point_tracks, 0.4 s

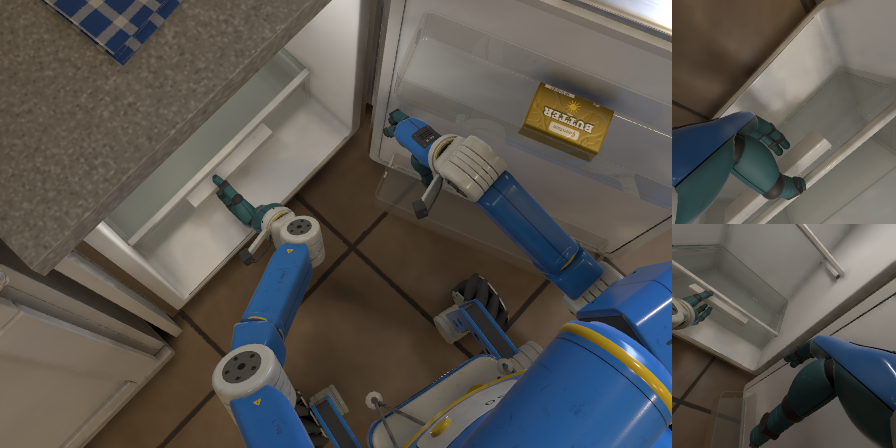R 122 -110 1392, 0 23 97, -54 -82 19, 96, tips 15 -12 123, 21 106 124, 4 106 125. L -212 -70 1557, -72 -69 10, 5 -19 -98, 47, tips 15 -16 125, 21 -78 126, 4 -79 126. Camera 1687, 0 -23 -97
0: (416.0, 131.8, 1.275)
1: (428.7, 185.0, 1.381)
2: (389.5, 128.2, 1.403)
3: (0.015, -0.012, 0.123)
4: (0.021, 0.106, 0.124)
5: (0.004, 0.106, 0.125)
10: (266.1, 229.6, 1.544)
11: (218.0, 180.4, 1.524)
12: (221.1, 189.1, 1.589)
13: (0.015, -0.016, 0.125)
14: (0.021, -0.078, 0.126)
15: (0.004, -0.079, 0.126)

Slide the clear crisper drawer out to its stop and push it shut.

0: (416.0, 131.7, 1.275)
1: (428.7, 184.9, 1.381)
2: (389.5, 128.1, 1.403)
10: (292.0, 253.2, 1.528)
11: (243.7, 203.8, 1.508)
12: (245.7, 211.6, 1.573)
15: (0.004, -0.078, 0.125)
